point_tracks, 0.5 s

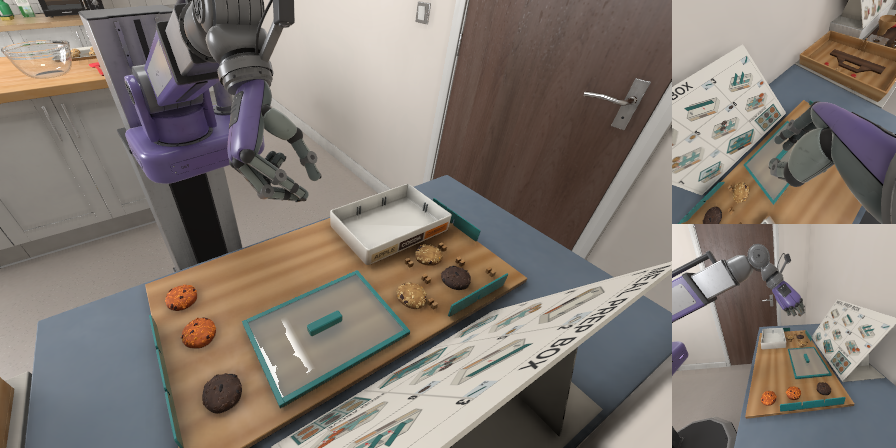R -43 -52 441, 67 63 40, -50 78 -39, 20, tips 15 27 122, 24 63 123, 6 62 123, -9 32 78, -18 32 71. Base. Camera 511, 0 -78 -63
0: (227.4, 111.6, 0.393)
1: (309.8, 171.4, 0.448)
2: (292.9, 194.3, 0.433)
3: (0.015, 0.027, 0.122)
4: (0.024, 0.063, 0.123)
5: (0.006, 0.062, 0.123)
6: (-0.009, 0.032, 0.078)
7: (-0.018, 0.032, 0.071)
base: (0.000, 0.000, 0.000)

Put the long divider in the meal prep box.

0: (175.2, 173.6, 0.379)
1: (241.7, 244.8, 0.449)
2: (220.8, 260.5, 0.436)
3: (0.015, 0.033, 0.122)
4: (0.024, 0.061, 0.123)
6: (-0.009, 0.032, 0.077)
7: (-0.018, 0.032, 0.070)
